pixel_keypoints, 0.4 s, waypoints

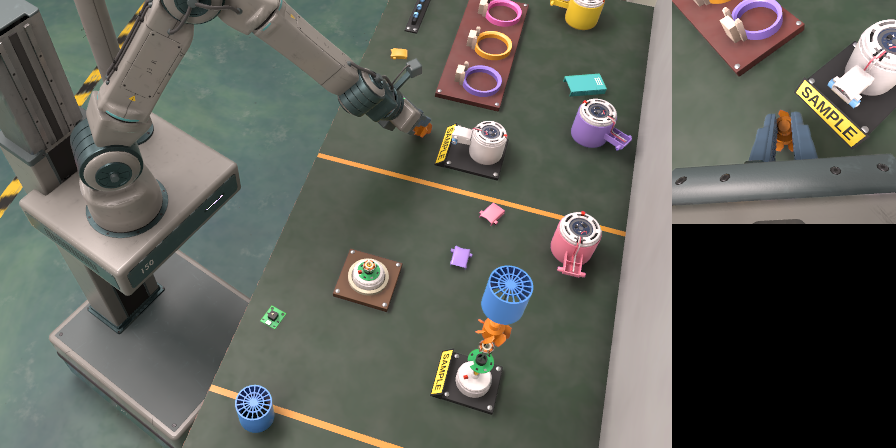R 175 -221 1484, 58 8 81, 56 67 -48, 15. Base. Camera 1140, 0 -58 -82

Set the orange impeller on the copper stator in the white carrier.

R539331439572349438579364438 B500500500
